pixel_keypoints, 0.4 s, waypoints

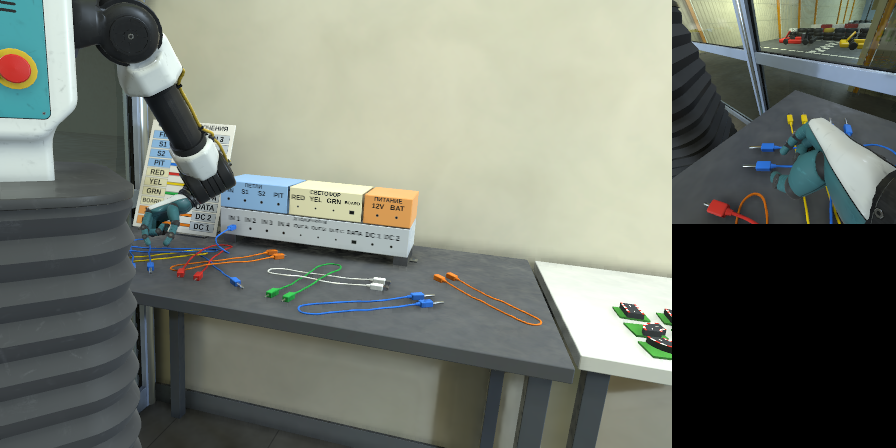R -448 42 1181, 1 91 -42, -99 -4 -11, 16, tips 15 25 124, 15 69 126, 7 43 74, -10 41 66, -21 39 60. Base. Camera 395, 6 -97 -23

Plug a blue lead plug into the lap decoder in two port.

R323487477323552477309551477t499500499i500500500m500500500r500500500l501500499
